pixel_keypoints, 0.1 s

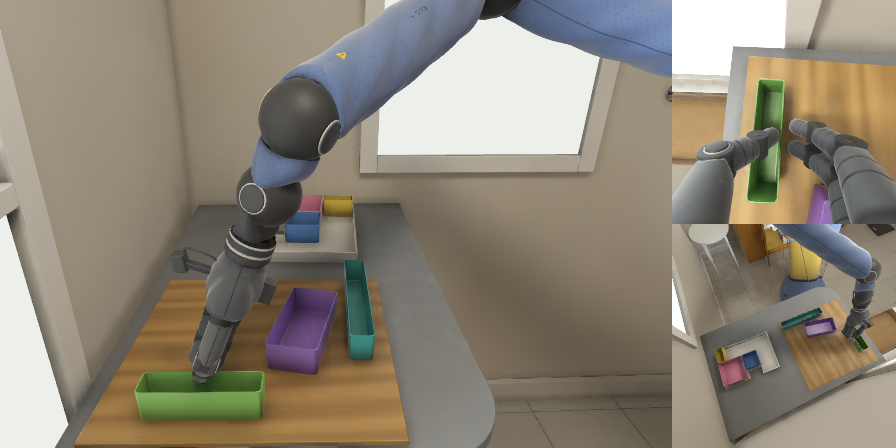R -179 189 641, -38 85 36, -2 -40 92, 11, tips 0 -17 177, 15 16 178, -15 16 178. Base. Camera 506, 1 -92 -40

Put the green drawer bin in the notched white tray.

R397612508368724511374704504t500500500i500500500m500500500
